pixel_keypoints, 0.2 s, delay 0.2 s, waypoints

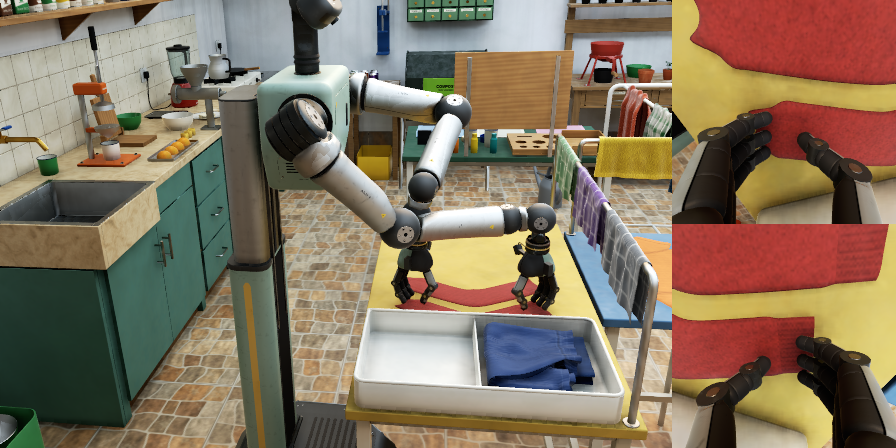R 511 203 1678, 3 93 37, 93 -16 33, 29, tips 0 -24 145, 23 22 146, 0 22 147, -23 22 147. L 213 193 1732, 3 93 37, 84 18 -52, 29, tips 0 25 145, 23 -22 147, 0 -22 146, -23 -22 147. Base. Camera 869, -4 -93 -37

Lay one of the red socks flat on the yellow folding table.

R697559503684625502702618504t500500500i500500500m500500500r500500500 L578550503587615501569607504t500501500i500501500m500500500r500499500 B500500500
